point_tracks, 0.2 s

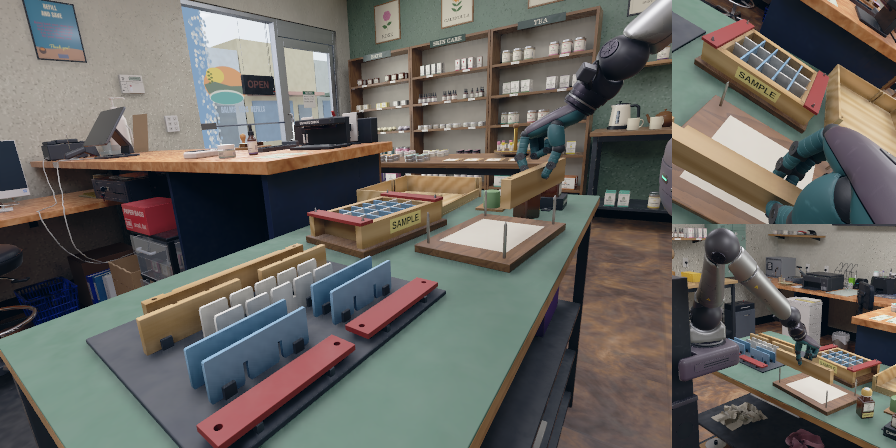R 418 -107 767, -2 99 16, -69 -13 71, 14, tips 15 33 124, 24 61 125, 6 62 125, -10 43 57, -21 41 54. Base. Camera 291, -8 -96 -26
0: (543.4, 111.3, 0.747)
1: (545.7, 171.5, 0.755)
2: (528.2, 170.9, 0.779)
3: (0.015, 0.033, 0.124)
4: (0.024, 0.061, 0.125)
5: (0.006, 0.062, 0.125)
6: (-0.010, 0.043, 0.057)
7: (-0.021, 0.041, 0.054)
base: (0.000, 0.000, 0.000)

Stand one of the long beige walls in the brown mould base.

0: (542.8, 118.4, 0.750)
1: (540.9, 178.2, 0.762)
2: (530.3, 177.7, 0.776)
3: (0.016, 0.044, 0.121)
4: (0.023, 0.056, 0.124)
5: (0.006, 0.056, 0.123)
6: (-0.011, 0.042, 0.056)
